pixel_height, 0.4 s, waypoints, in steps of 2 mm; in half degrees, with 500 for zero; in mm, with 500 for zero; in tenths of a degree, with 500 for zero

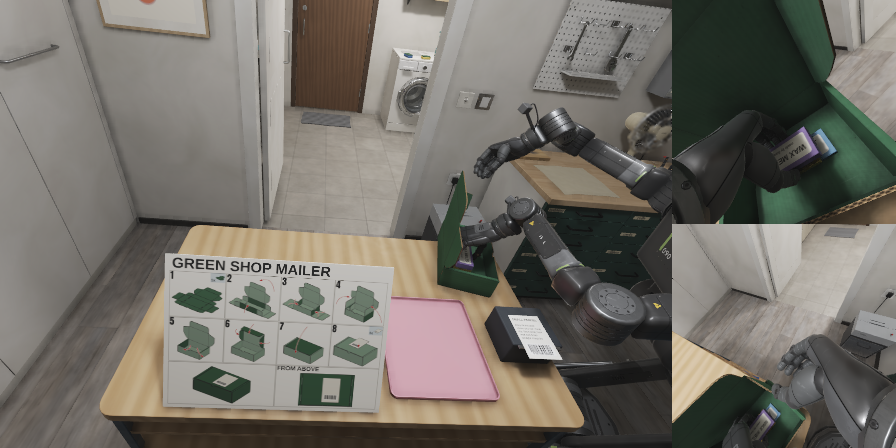R 500 452 914, -54 75 -38, -20 33 92, 22, tips 15 29 125, 21 65 125, 4 65 125, -13 66 122, -28 68 110. L 464 660 764, 1 100 3, 97 0 -24, 44, tips 15 -14 124, 21 -73 125, 4 -74 125, -13 -73 122, -28 -70 109. Base. Camera 1564, 6 61 79, 99 -10 0

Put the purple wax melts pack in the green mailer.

R481171556500500500499t500500500i500499500m500500501r500500500l500500500 L462253452500499500506t500503500i500497500m500497500r500495500l500495500 B500501500
